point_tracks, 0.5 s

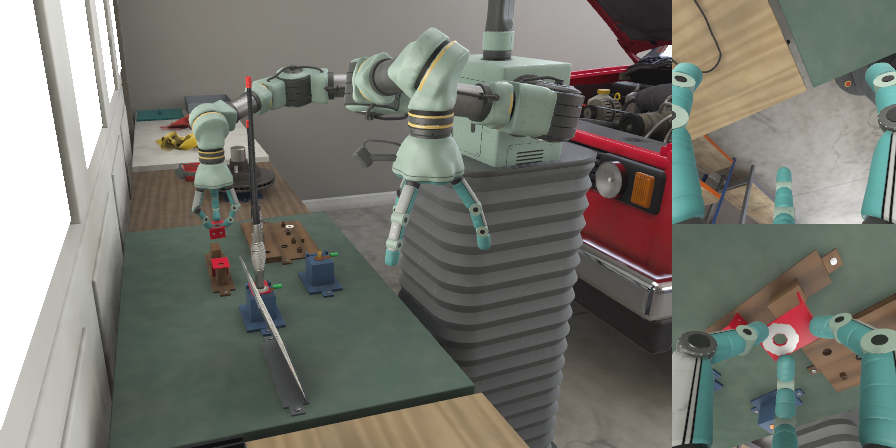R -289 -7 1430, 1 94 35, 73 -25 64, 38, tips 0 -24 146, 30 16 145, -18 13 145. L 126 19 835, 1 94 35, -36 -33 87, 142, tips 0 82 147, 71 -41 147, -71 -41 147. Base. Camera 617, 0 -94 -35
0: (212.3, 172.4, 1.388)
1: (206.1, 223.0, 1.411)
2: (226.5, 217.2, 1.448)
3: (0.000, -0.024, 0.146)
4: (0.030, 0.016, 0.145)
5: (-0.018, 0.013, 0.145)
10: (427.8, 154.2, 0.792)
11: (397.8, 218.3, 0.905)
12: (454.3, 258.3, 0.764)
13: (0.000, 0.082, 0.147)
14: (0.071, -0.041, 0.147)
15: (-0.071, -0.041, 0.147)
base: (0.000, 0.000, 0.000)

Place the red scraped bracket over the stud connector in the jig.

0: (260.7, 176.3, 1.346)
1: (256.0, 227.6, 1.375)
2: (270.8, 223.0, 1.402)
3: (0.000, -0.014, 0.142)
4: (0.019, 0.011, 0.142)
5: (-0.007, 0.003, 0.139)
10: (427.7, 154.3, 0.792)
11: (397.7, 218.4, 0.906)
12: (454.2, 258.4, 0.764)
